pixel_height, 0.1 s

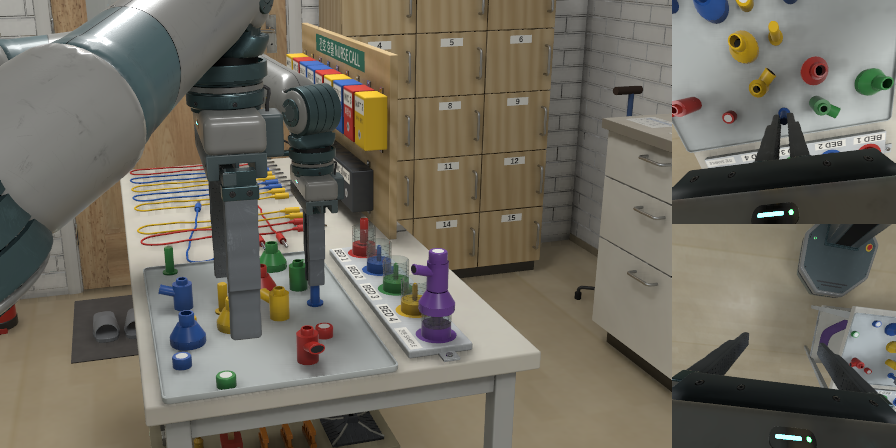R -92 289 693, 0 100 0, -23 0 97, 128. L -39 487 1229, 0 100 0, -23 0 97, 13. Base. Camera 540, 0 31 95, 100 1 0

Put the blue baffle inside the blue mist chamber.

R235290251500500500500 L314274053500500500487 B500500500
